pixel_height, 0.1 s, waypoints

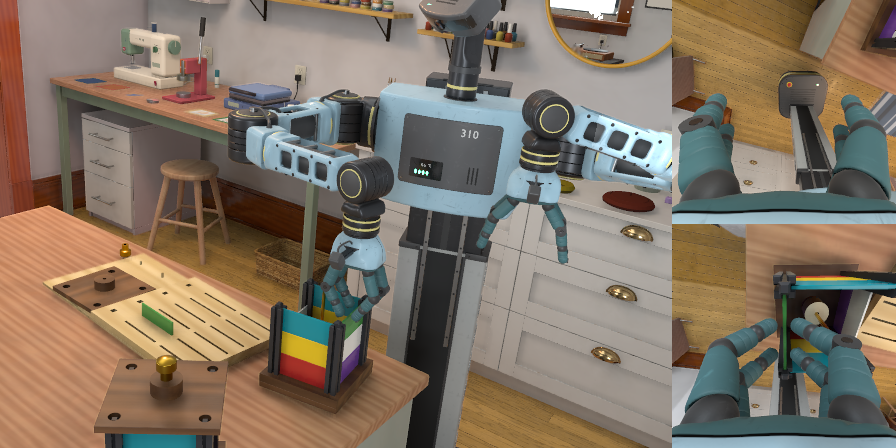R 74 550 1040, 1 100 0, -89 1 45, 13, tips 19 -14 130, 19 15 131, -19 15 131, -19 -15 131. L 348 435 1089, 0 100 0, -96 0 29, 112, tips 19 66 131, 19 -66 131, -19 -66 131, -19 66 131. Base. Camera 712, 3 36 93, 100 -8 0

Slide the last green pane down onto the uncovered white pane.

R343270222500530500500t500500500i500500500m500500500r500499500 L522243277500500500500 B501500500
